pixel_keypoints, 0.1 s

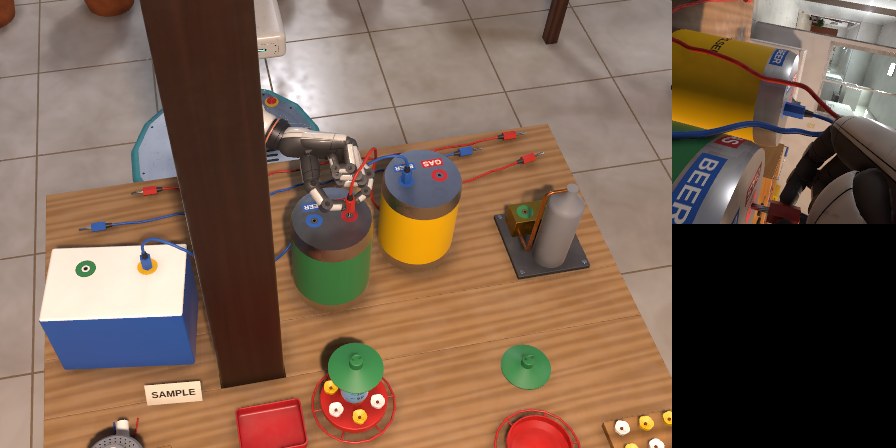R 33 -33 1654, 41 90 -14, 90 -38 21, 4, tips 21 48 155, 26 82 156, 9 64 89, -14 61 79, -32 60 72. Base. Camera 1563, 1 -61 -79

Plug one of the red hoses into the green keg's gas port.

R491395501511477501520473501t506523489i504481489m500500500r500500500l501500500 B500500500
